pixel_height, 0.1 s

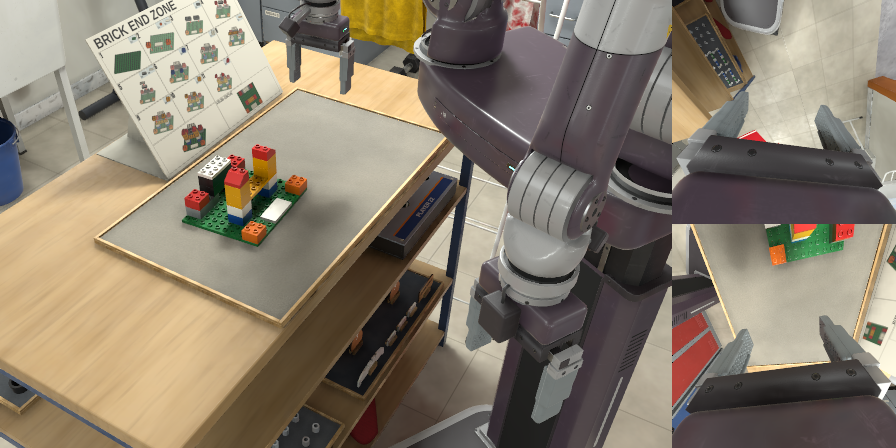R -22 627 1214, 0 100 -1, -91 0 43, 94. L 186 572 479, 0 100 0, 49 0 -87, 94. Base. Camera 832, 1 62 78, 100 -1 0

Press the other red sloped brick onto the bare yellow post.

R323078200501500499501 L511370259 B500500500
